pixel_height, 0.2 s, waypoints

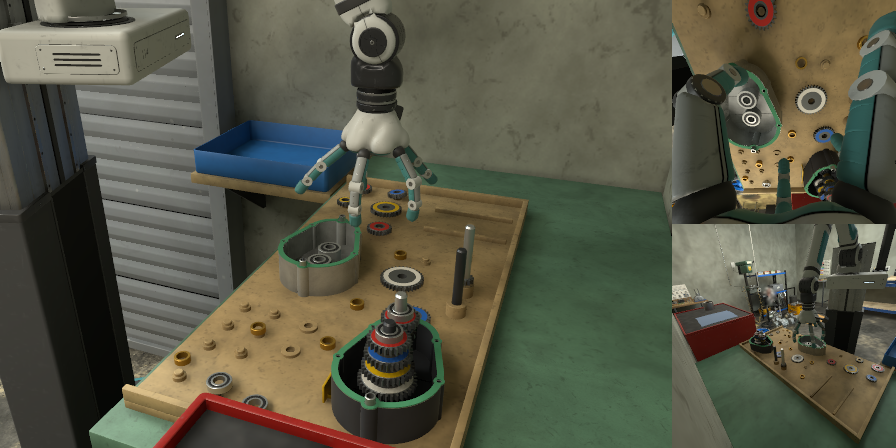R 60 387 901, 0 100 0, 21 0 -98, 133, tips 0 -73 147, 112 -36 130, 44 61 147, -44 61 147, -112 -37 129. Base. Camera 527, 0 43 90, 100 0 0

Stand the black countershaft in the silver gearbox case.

R394202149501498500486t500504499i501500500m494491499r506491499l500500500 B500500500
